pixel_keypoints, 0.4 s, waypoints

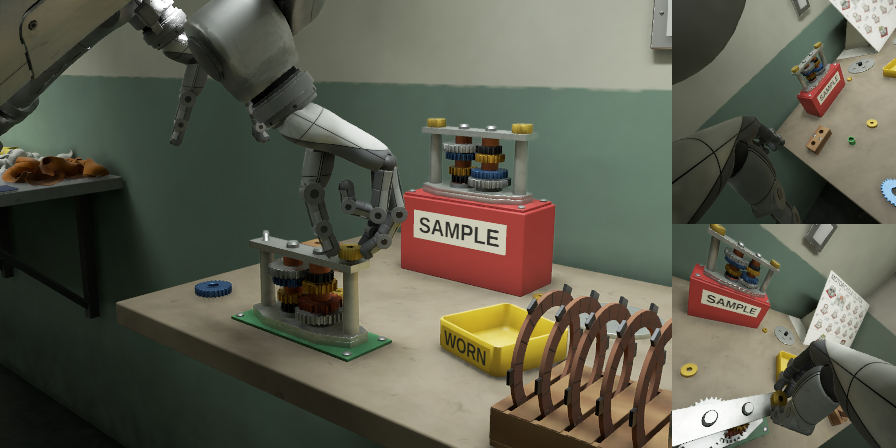R 16 19 761, 1 98 22, 99 -3 9, 19, tips 15 31 134, 25 66 136, 7 66 135, -11 44 66. L -164 -126 1058, 1 97 22, -92 10 -38, 104, tips 9 10 133, 25 -112 135, 6 -113 135, -11 -113 131. Camera 303, -1 -97 -23

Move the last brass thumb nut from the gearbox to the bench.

R513344499503521500526519499t500509498i499495499m500497499r500501496 L380237500
